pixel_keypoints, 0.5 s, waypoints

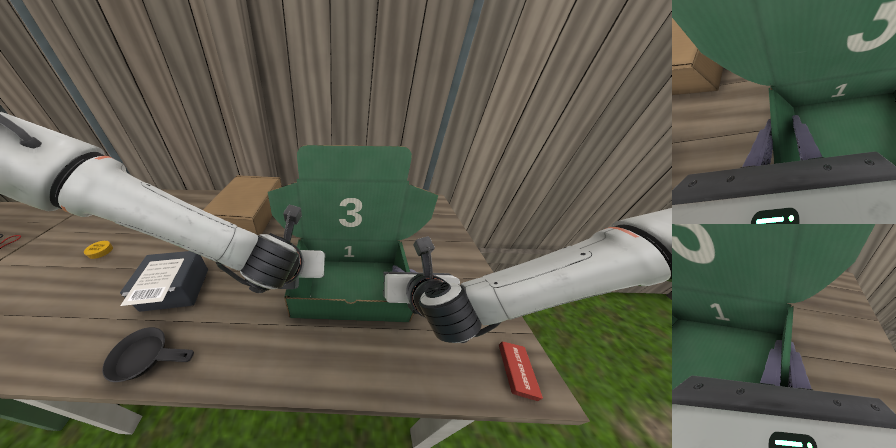R 161 119 564, 3 0 100, 100 2 -3, 9. L -82 103 558, 3 20 98, 100 2 -4, 33. Base. Camera 471, 0 -78 -62

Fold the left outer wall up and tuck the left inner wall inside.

R577590503558570502565569502 L452563508466557511459558508 B500500500
